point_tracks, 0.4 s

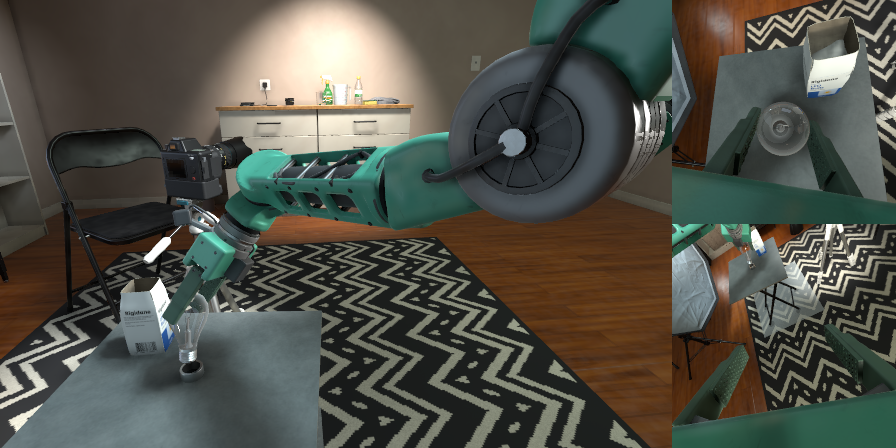R 417 -76 614, -75 64 17, 4 -20 98, 104. L -236 137 550, -57 82 11, 19 0 98, 58. Base. Camera 878, -1 -94 -33
0: (636.4, 131.9, 0.594)
1: (599.7, 182.5, 0.553)
2: (555.0, 176.8, 0.675)
10: (224.7, 248.9, 0.537)
11: (197.9, 305.3, 0.588)
12: (167.2, 317.9, 0.511)
base: (0.000, 0.000, 0.000)

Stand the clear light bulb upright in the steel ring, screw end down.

10: (225.4, 252.1, 0.538)
11: (198.2, 309.0, 0.587)
12: (169.1, 321.1, 0.514)
